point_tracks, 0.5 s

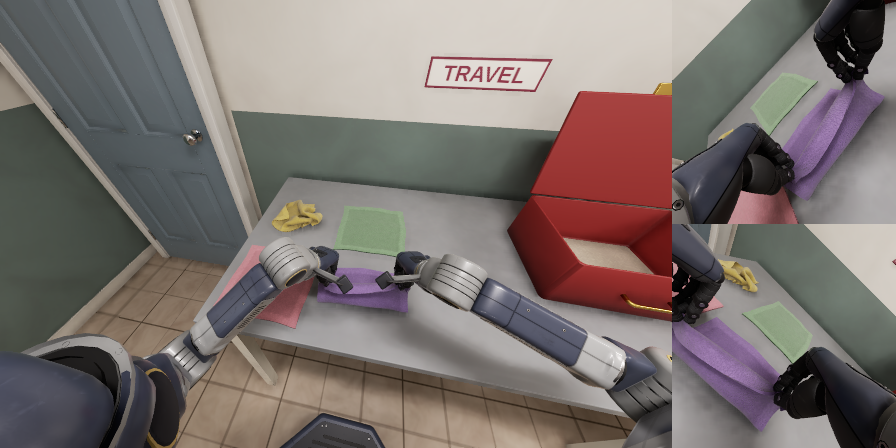R 166 151 576, -1 69 72, -4 -72 69, 0, tips 14 39 125, 22 53 126, 5 52 125, -12 47 122, -27 49 110. L -22 148 596, 1 72 69, -44 63 -64, 0, tips 15 -39 125, 22 -52 126, 2 -48 125, -13 -47 122, -28 -49 109. Base. Head 12 43. Camera 1406, 0 -73 -68
0: (411.5, 254.3, 0.489)
1: (400.6, 285.5, 0.569)
2: (398.8, 278.4, 0.583)
3: (0.014, 0.039, 0.125)
4: (0.022, 0.053, 0.126)
5: (0.005, 0.052, 0.125)
6: (-0.012, 0.047, 0.122)
7: (-0.027, 0.049, 0.110)
10: (325.0, 250.2, 0.513)
11: (325.1, 281.8, 0.589)
12: (328.6, 275.9, 0.602)
13: (0.015, -0.039, 0.125)
14: (0.022, -0.052, 0.126)
15: (0.002, -0.048, 0.125)
16: (-0.013, -0.047, 0.122)
17: (-0.028, -0.049, 0.109)
base: (0.000, 0.000, 0.000)
head: (0.202, 0.744)

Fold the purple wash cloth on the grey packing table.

0: (406.9, 241.4, 0.541)
1: (398.3, 273.5, 0.615)
2: (396.6, 267.5, 0.630)
3: (0.020, 0.076, 0.106)
4: (0.019, 0.032, 0.116)
5: (0.005, 0.042, 0.120)
6: (-0.012, 0.046, 0.122)
7: (-0.027, 0.049, 0.109)
10: (328.7, 239.7, 0.555)
11: (327.4, 272.1, 0.627)
12: (330.7, 267.0, 0.641)
13: (0.020, -0.076, 0.105)
14: (0.019, -0.029, 0.115)
15: (0.005, -0.039, 0.120)
17: (-0.028, -0.050, 0.109)
